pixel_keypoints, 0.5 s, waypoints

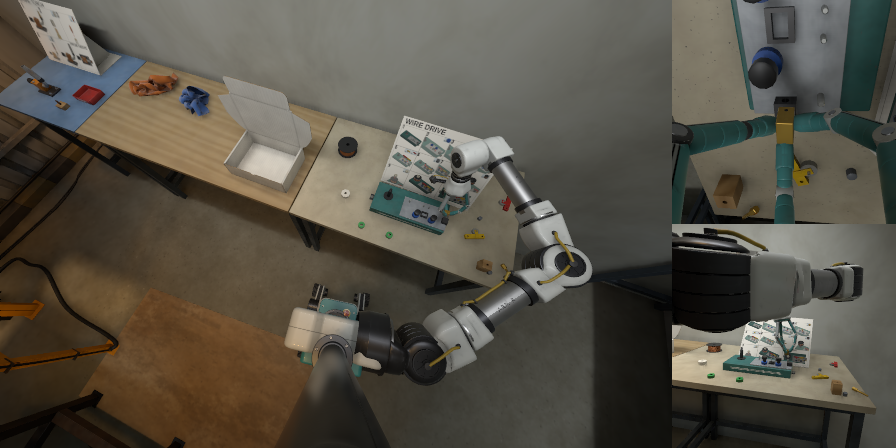R 452 -46 906, 20 53 82, 81 -56 17, 12, tips 0 -11 199, 12 7 199, -10 7 199. Base. Camera 955, -1 -36 -93

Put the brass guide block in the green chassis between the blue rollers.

R598452524591481524594476522t500512496i487489494m511491495 B500500500
